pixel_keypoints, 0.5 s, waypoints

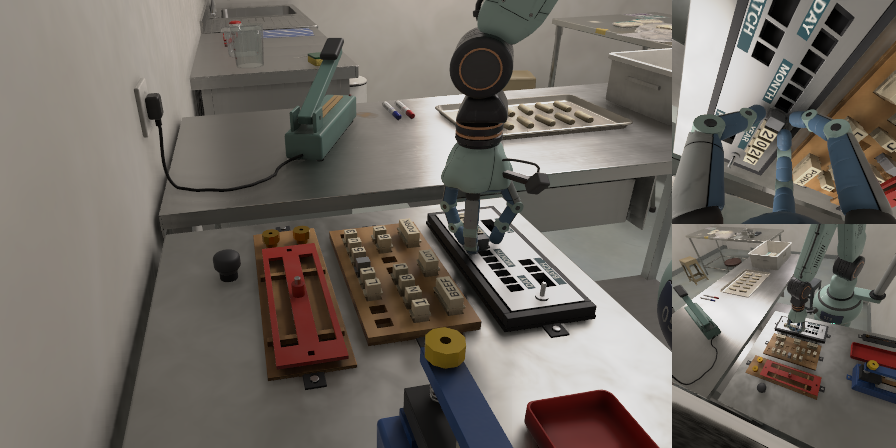R 198 21 785, 8 87 49, -98 16 -12, 26, tips 0 -32 146, 13 8 146, -13 8 147. Base. Camera 420, -3 -89 -46

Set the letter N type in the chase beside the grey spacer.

R631386460645502463611510462t500499501i500500500m500500499
